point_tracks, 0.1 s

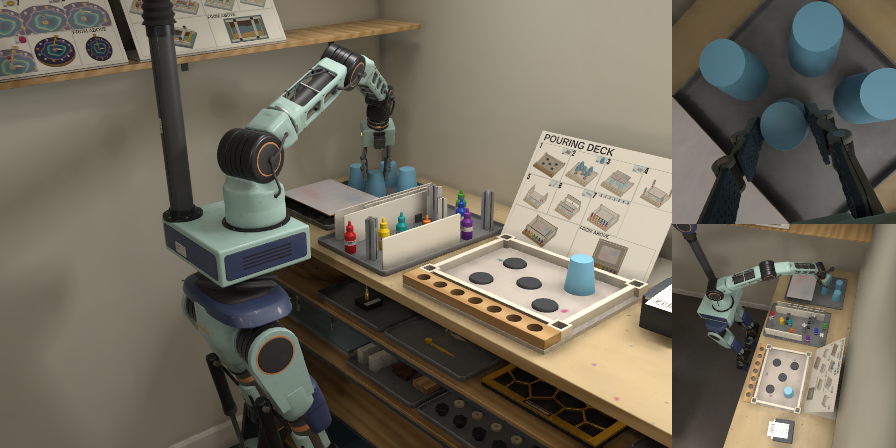R 122 -156 2309, 0 75 67, 99 -8 9, 50. Base. Camera 1647, -4 -93 -37
0: (376.0, 140.5, 2.229)
1: (363.3, 173.2, 2.306)
2: (385.8, 171.5, 2.312)
base: (0.000, 0.000, 0.000)

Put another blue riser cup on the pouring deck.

0: (375.9, 135.9, 2.224)
1: (363.5, 168.8, 2.301)
2: (385.4, 167.2, 2.307)
